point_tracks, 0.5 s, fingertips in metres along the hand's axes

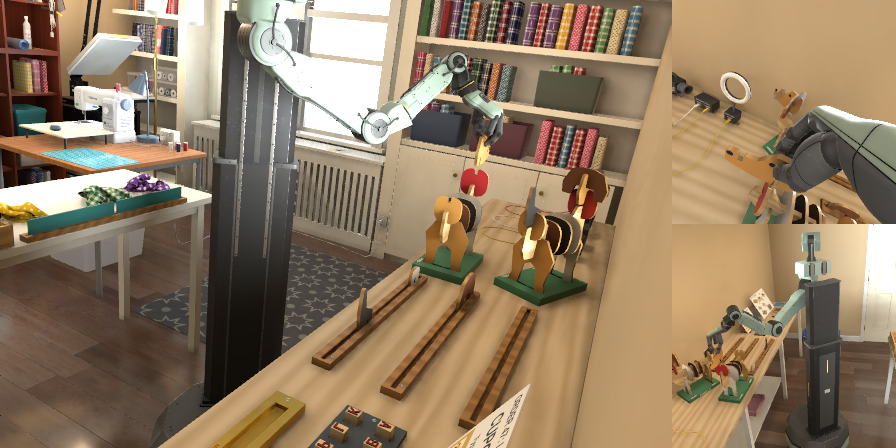R 485 -274 1740, 0 87 48, 86 25 -45, 3, tips 19 43 148, 30 65 150, 9 65 149, -13 51 68. Base. Camera 632, 11 -94 -31
0: (488.7, 102.8, 1.682)
1: (480.2, 138.3, 1.746)
2: (487.2, 139.6, 1.735)
3 thumb: (0.019, 0.043, 0.148)
4 index: (0.030, 0.065, 0.150)
5 middle: (0.009, 0.065, 0.149)
6 ring: (-0.013, 0.051, 0.068)
base: (0.000, 0.000, 0.000)

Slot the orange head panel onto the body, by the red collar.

0: (486.8, 106.9, 1.686)
1: (479.8, 142.3, 1.749)
2: (485.7, 143.3, 1.739)
3 thumb: (0.022, 0.067, 0.138)
4 index: (0.029, 0.053, 0.145)
5 middle: (0.007, 0.055, 0.144)
